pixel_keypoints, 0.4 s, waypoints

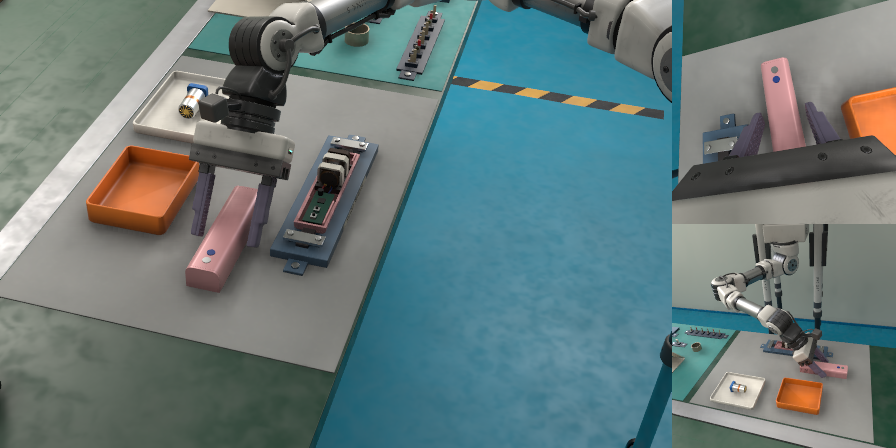R -128 9 1211, -20 98 0, -96 -19 18, 58. Base. Camera 792, 3 -78 -63

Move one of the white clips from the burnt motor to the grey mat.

R423295481429455482375440480 B500500500
